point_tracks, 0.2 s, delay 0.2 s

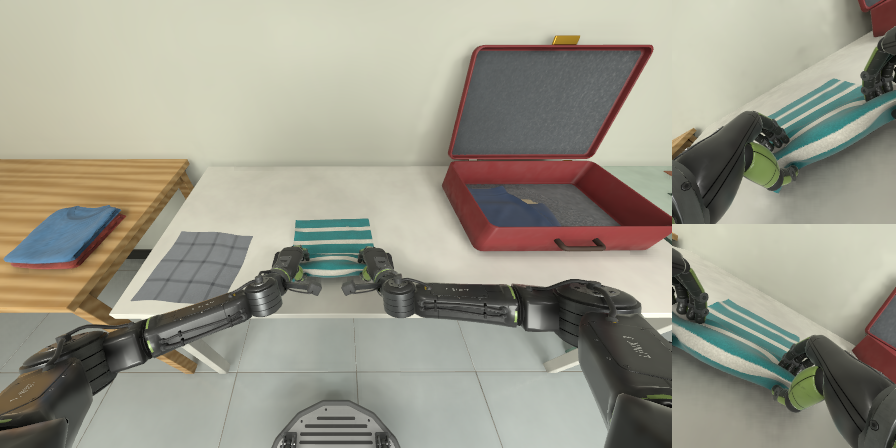R 78 130 706, -20 39 90, 1 -92 40, 27, tips 15 28 124, 21 69 125, 4 70 124, -12 71 122, -28 73 109. L -93 127 706, 21 38 90, -1 92 -39, 37, tips 15 -21 124, 21 -73 126, 4 -73 125, -13 -74 121, -28 -76 109. Base. Head 0 46. Camera 626, 0 -70 -72
0: (375.6, 256.1, 0.598)
1: (361.6, 274.7, 0.697)
2: (361.1, 259.2, 0.715)
3: (0.015, 0.028, 0.124)
4: (0.021, 0.069, 0.125)
5: (0.004, 0.070, 0.124)
6: (-0.012, 0.071, 0.122)
7: (-0.028, 0.073, 0.109)
10: (288.0, 255.4, 0.598)
11: (302.9, 275.7, 0.695)
12: (304.1, 256.6, 0.718)
13: (0.015, -0.021, 0.124)
14: (0.021, -0.073, 0.126)
15: (0.004, -0.073, 0.125)
16: (-0.013, -0.074, 0.121)
17: (-0.028, -0.076, 0.109)
base: (0.000, 0.000, 0.000)
head: (0.001, 0.801)

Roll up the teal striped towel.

0: (375.2, 255.2, 0.602)
1: (361.3, 272.9, 0.702)
2: (360.9, 258.5, 0.719)
3: (0.015, 0.030, 0.124)
4: (0.021, 0.066, 0.125)
5: (0.004, 0.068, 0.126)
6: (-0.012, 0.066, 0.122)
7: (-0.028, 0.068, 0.109)
10: (288.3, 254.4, 0.602)
11: (303.5, 268.1, 0.706)
12: (303.9, 261.5, 0.714)
13: (0.019, -0.056, 0.113)
14: (0.020, -0.056, 0.121)
15: (0.004, -0.065, 0.122)
16: (-0.013, -0.069, 0.121)
17: (-0.028, -0.071, 0.109)
head: (0.001, 0.799)
